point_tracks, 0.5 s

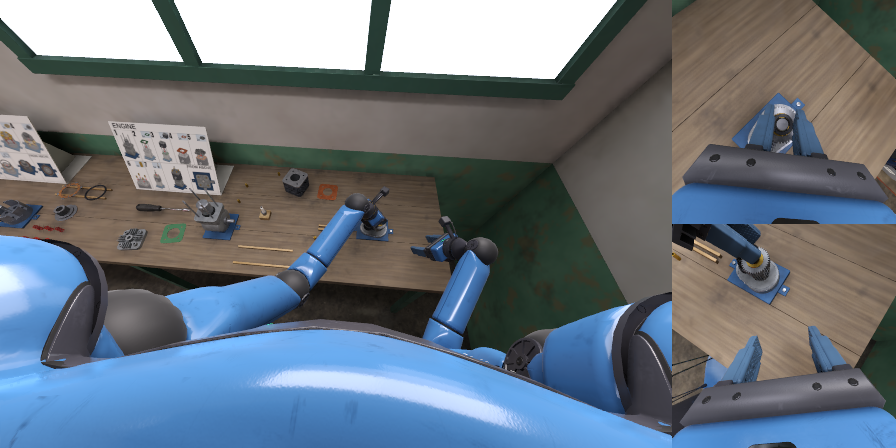R 311 74 806, -33 0 94, 82 -50 29, 66. L 180 -24 891, 51 15 85, 49 76 -43, 28. Base. Head 5 60. Camera 860, 0 -50 -87
0: (448.4, 246.8, 0.692)
1: (412.8, 250.0, 0.793)
2: (429.7, 237.3, 0.818)
10: (368.7, 210.9, 0.789)
11: (383.7, 221.5, 0.880)
12: (376.7, 212.5, 0.901)
base: (0.000, 0.000, 0.000)
head: (0.086, 1.047)

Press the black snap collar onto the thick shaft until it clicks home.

10: (368.1, 212.8, 0.800)
11: (381.0, 220.4, 0.897)
12: (378.1, 216.7, 0.906)
head: (0.086, 1.045)
